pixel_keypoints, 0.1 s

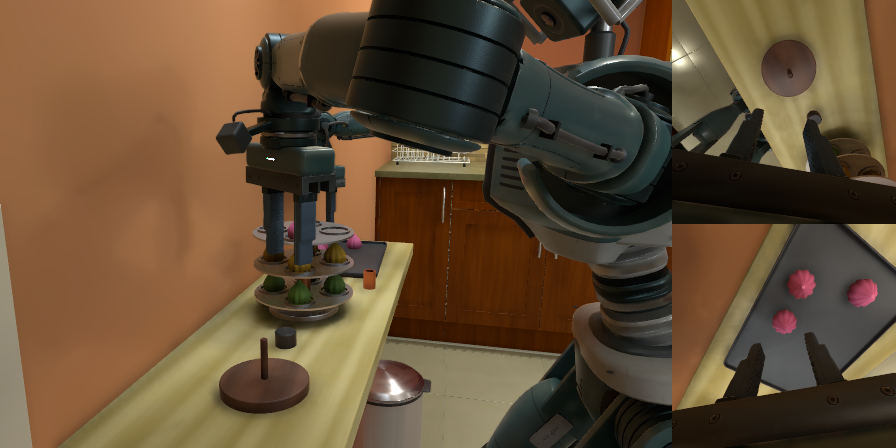R -37 -9 1165, 0 98 19, 82 -11 56, 46. L -56 29 611, -2 97 22, -66 -18 73, 46. Base. Camera 1188, 1 -98 -21

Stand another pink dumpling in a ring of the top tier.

R482428506470509507495504507 L452382500 B500500500
